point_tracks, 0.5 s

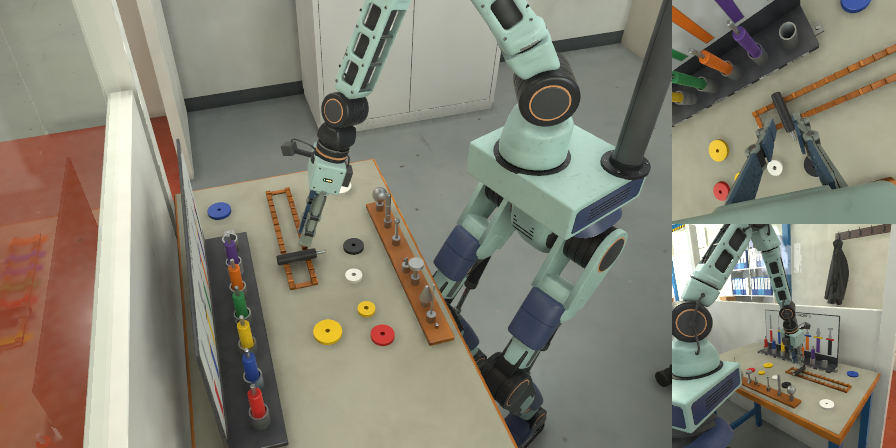R -61 14 1274, -28 81 52, -7 -56 83, 31. Base. Camera 946, -4 -74 -67
0: (320.9, 181.2, 1.211)
1: (305.9, 236.8, 1.253)
2: (305.1, 223.1, 1.295)
base: (0.000, 0.000, 0.000)

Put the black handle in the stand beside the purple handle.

0: (334.8, 190.1, 1.218)
1: (315.9, 242.8, 1.265)
2: (311.3, 226.9, 1.302)
